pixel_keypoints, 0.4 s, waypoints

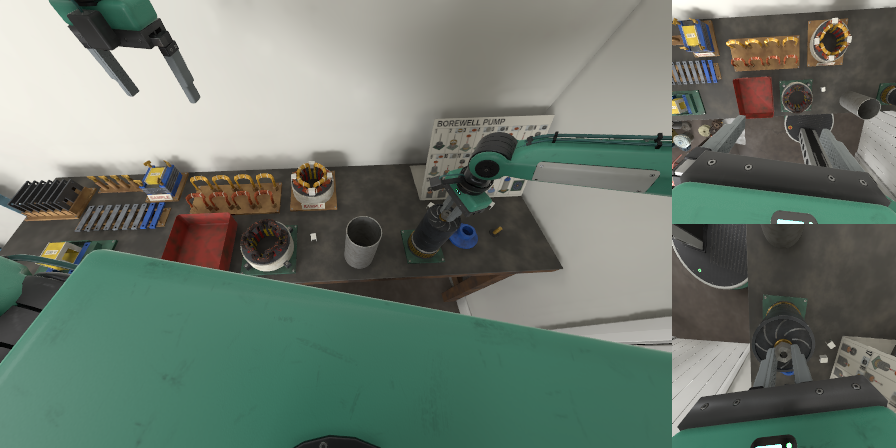R 313 -30 625, 1 50 87, -31 -82 48, 21. L -307 -233 391, 0 50 86, 98 15 -9, 110. Base. Camera 746, 0 -50 -87

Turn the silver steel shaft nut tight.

R632443495612497489608474501 L259158497358305498290294498 B500500500
